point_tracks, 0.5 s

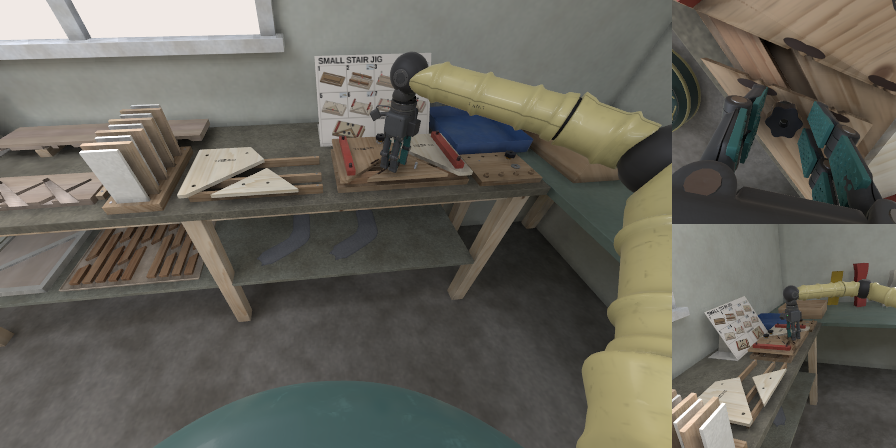R 171 -187 786, 1 71 71, 64 -54 54, 44. Base. Head -2 45. Camera 495, 0 -71 -71
0: (400.0, 119.4, 0.701)
1: (387.4, 164.0, 0.769)
2: (398.8, 155.0, 0.803)
base: (0.000, 0.000, 0.000)
head: (-0.041, 0.784)

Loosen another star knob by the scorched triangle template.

0: (400.2, 119.7, 0.702)
1: (382.5, 159.0, 0.789)
2: (404.5, 160.5, 0.783)
